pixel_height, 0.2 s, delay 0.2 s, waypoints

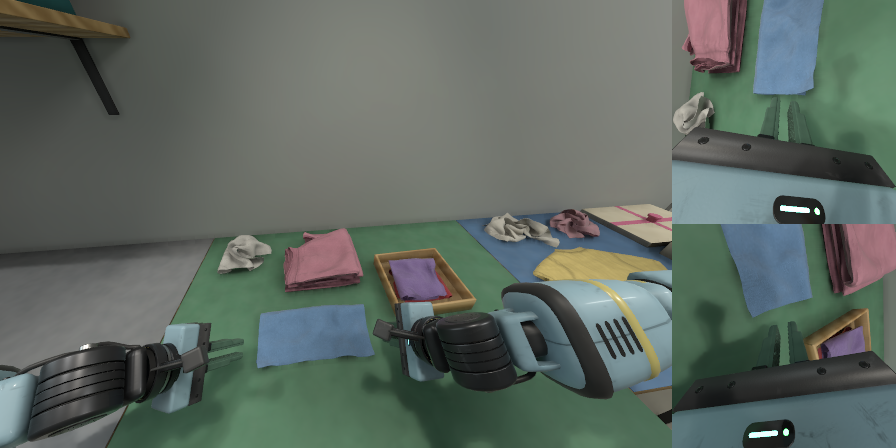R 109 447 257, -29 79 54, -3 -58 82, 13. L -196 446 222, 45 70 55, 3 61 -79, 13. Base. Head -6 34. Camera 502, 0 56 83, 100 0 0

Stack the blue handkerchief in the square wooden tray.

R388319082480520506500 L222332090494507516500 B500499500
